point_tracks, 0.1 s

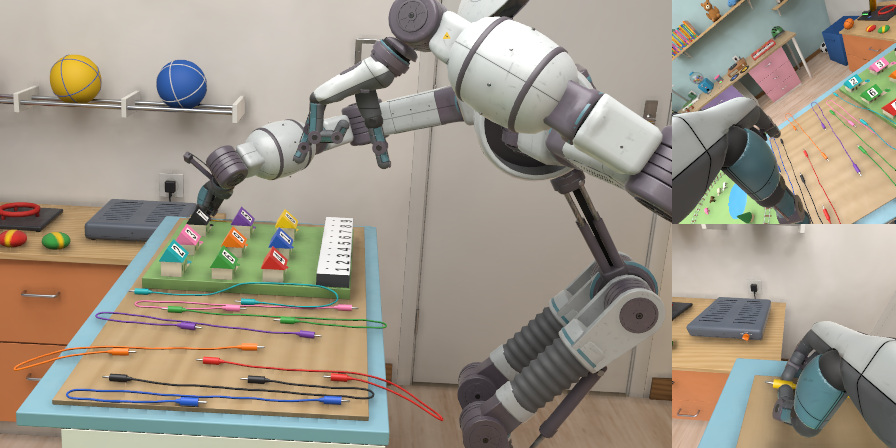R -371 -9 2371, -51 79 35, 24 -26 93, 0, tips 25 42 132, 27 70 135, 9 55 81. L 6 -111 1443, -5 96 28, 99 7 -8, 83, tips 21 14 152, 22 -125 154, 8 -55 93. Base. Camera 688, 5 -96 -28
0: (217.3, 183.8, 2.329)
1: (195.4, 220.7, 2.362)
2: (198.2, 218.7, 2.380)
3: (0.025, 0.042, 0.132)
4: (0.027, 0.070, 0.135)
5: (0.009, 0.055, 0.081)
10: (342.6, 81.1, 1.408)
11: (370.5, 157.0, 1.438)
12: (307.6, 152.7, 1.447)
13: (0.021, 0.014, 0.152)
14: (0.022, -0.125, 0.154)
15: (0.008, -0.055, 0.093)
base: (0.000, 0.000, 0.000)

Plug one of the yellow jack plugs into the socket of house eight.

0: (217.0, 179.4, 2.325)
1: (195.0, 216.4, 2.358)
2: (197.9, 214.4, 2.377)
3: (0.025, 0.048, 0.130)
4: (0.028, 0.063, 0.132)
5: (0.009, 0.056, 0.079)
10: (342.5, 81.1, 1.408)
11: (370.3, 156.9, 1.438)
12: (307.5, 152.7, 1.447)
14: (0.022, -0.130, 0.153)
